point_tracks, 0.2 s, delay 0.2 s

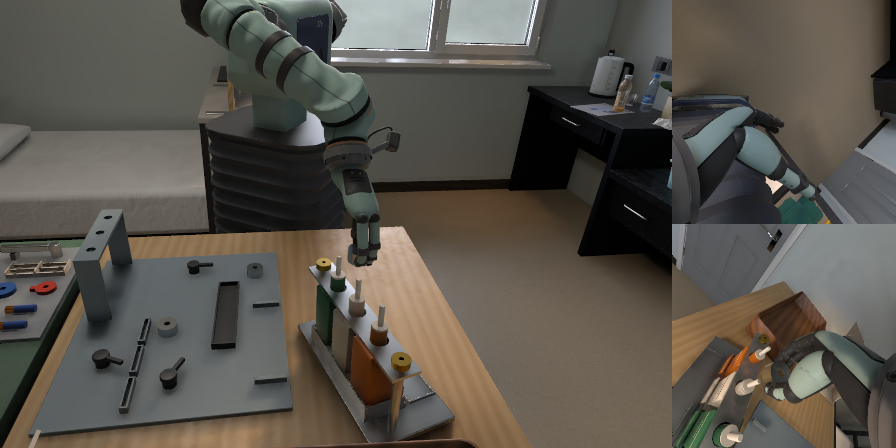R 34 38 670, -4 88 48, 18 47 -86, 27, tips 13 19 104, 21 57 105, 5 59 105. L 85 -137 1647, 52 51 -69, -13 -75 -65, 81, tips 13 10 103, 18 -89 104, 3 -90 105. Base. Camera 1469, 4 -88 -47
0: (365.3, 169.4, 0.613)
1: (355.9, 241.5, 0.690)
2: (363.4, 259.2, 0.650)
3: (0.013, 0.019, 0.104)
4: (0.021, 0.057, 0.105)
5: (0.005, 0.059, 0.105)
10: (341.3, 167.7, 1.729)
11: (358.6, 170.8, 1.614)
12: (361.4, 194.5, 1.680)
13: (0.013, 0.010, 0.103)
14: (0.018, -0.089, 0.104)
15: (0.003, -0.090, 0.105)
base: (0.000, 0.000, 0.000)

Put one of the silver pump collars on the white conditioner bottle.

0: (363.8, 187.6, 0.626)
1: (356.1, 259.3, 0.696)
2: (361.1, 271.6, 0.669)
3: (0.015, 0.036, 0.100)
4: (0.019, 0.047, 0.102)
5: (0.005, 0.052, 0.103)
10: (341.3, 167.7, 1.730)
11: (358.6, 170.7, 1.615)
12: (361.3, 194.4, 1.680)
